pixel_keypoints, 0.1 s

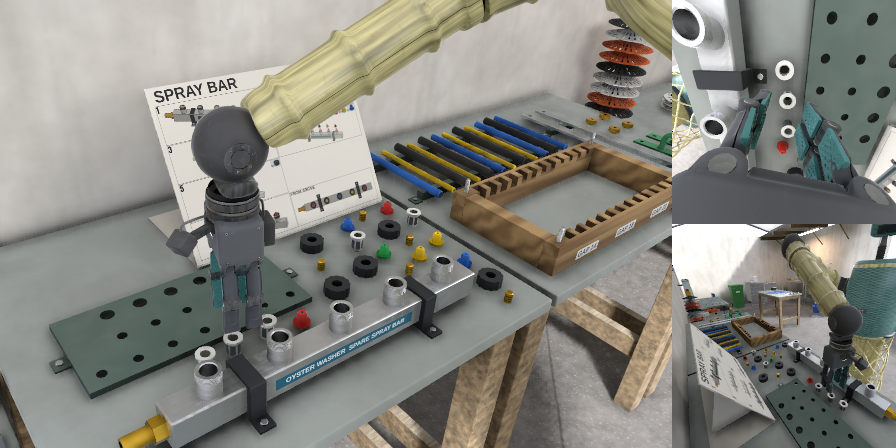R -132 107 817, -5 86 52, -40 -49 77, 44. Base. Camera 613, 6 -85 -52

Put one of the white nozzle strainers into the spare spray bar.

R395522513404656513390613511 B500500500
